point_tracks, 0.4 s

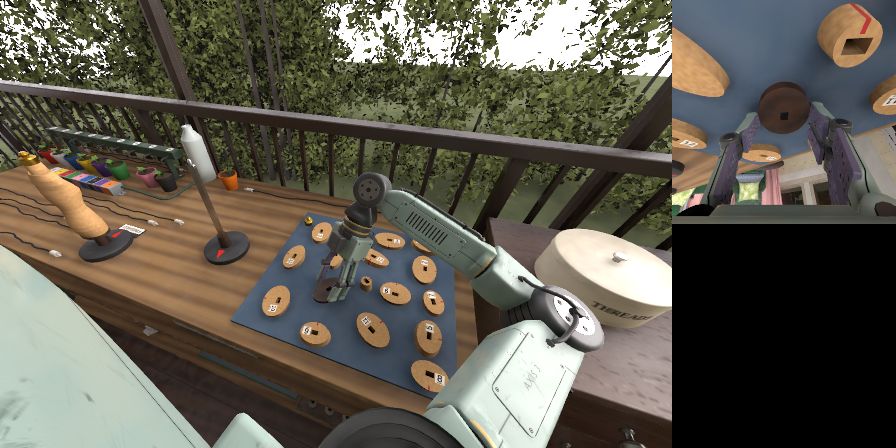R -15 144 557, -37 87 31, 55 48 -68, 57. Base. Camera 505, 0 -75 -66
0: (348.4, 240.4, 0.520)
1: (320.5, 273.2, 0.583)
2: (337.8, 294.2, 0.531)
base: (0.000, 0.000, 0.000)

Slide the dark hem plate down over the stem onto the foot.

0: (347.1, 231.0, 0.504)
1: (319.1, 266.4, 0.565)
2: (335.3, 285.8, 0.517)
